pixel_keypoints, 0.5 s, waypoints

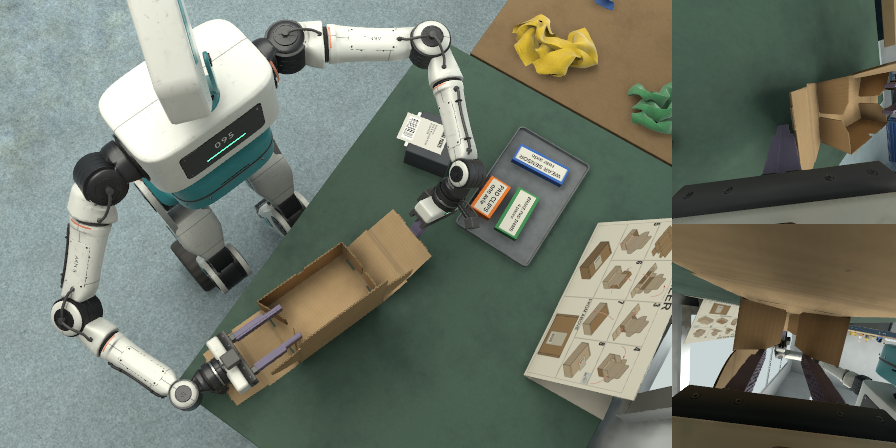R -108 219 1470, 81 -55 22, -59 -75 30, 64. L 162 47 1588, -45 59 67, -67 28 -69, 0. Base. Camera 2346, -1 -33 -94

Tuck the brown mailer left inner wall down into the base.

R405698508461674509438626510 L580491469545543461562531479 B500500500
